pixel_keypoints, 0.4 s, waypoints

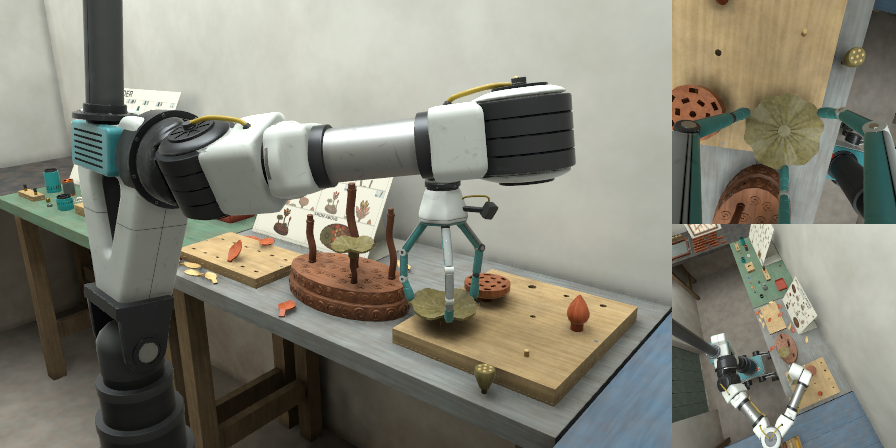R 190 135 1071, 6 97 25, -89 16 -43, 115, tips 0 -64 199, 55 32 199, -55 32 200. Base. Camera 543, -4 -95 -31

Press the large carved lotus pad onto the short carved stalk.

R605503496634591493579613499t500517500i477486499m523486499
